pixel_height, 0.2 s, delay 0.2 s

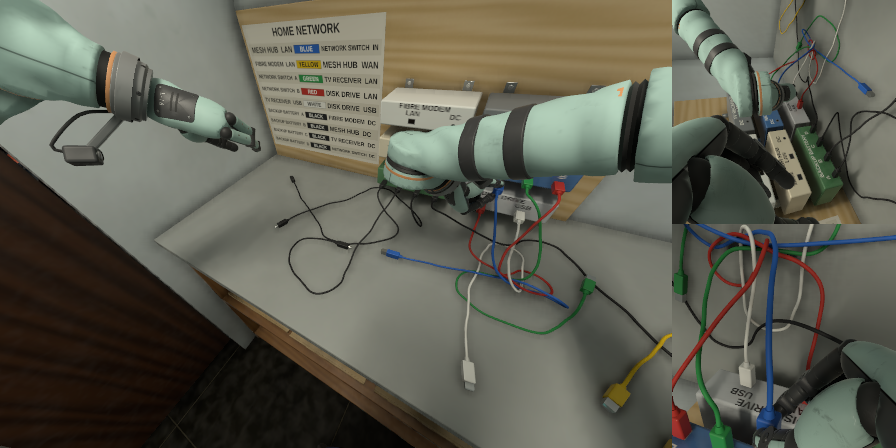R 269 270 336, 96 0 29, 0 100 0, 1, tips 13 29 104, 14 49 105, 6 37 53. L -153 143 322, 16 75 64, -97 1 24, 15, tips 13 -20 104, 13 -59 105, 5 -36 62. Base. Head 17 27. Camera 414, -6 70 71, 100 9 0

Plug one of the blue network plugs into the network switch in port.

R494187144498499501499t501511496i502490497m500500500 L242146271t501501500i500500500m500500500 B500500500
